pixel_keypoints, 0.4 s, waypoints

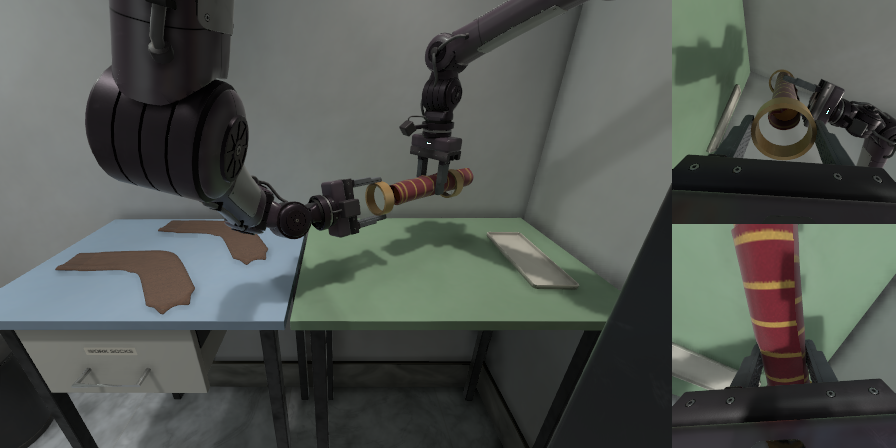R 231 -92 740, 1 91 42, -53 -35 77, 47. L 90 -55 657, 85 -23 48, -16 -97 -18, 70. Base. Camera 379, -1 -91 -42

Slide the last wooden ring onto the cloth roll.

R600367499602447504584438494 L507471523549428523554483520 B500499500
